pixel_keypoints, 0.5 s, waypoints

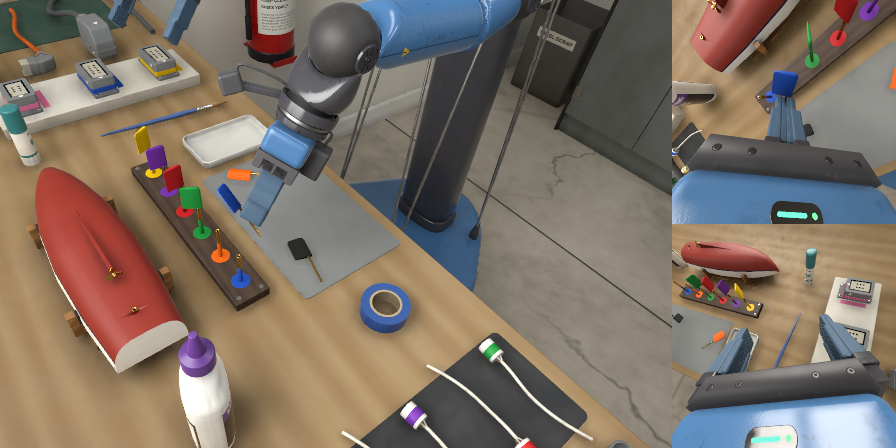R -296 -308 775, -38 93 -5, -90 -35 25, 94. L -98 -16 609, -48 77 43, 14 -42 90, 2. Camera 523, 8 -69 -71

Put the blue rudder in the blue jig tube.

R339119500 L491402518411496441416510453
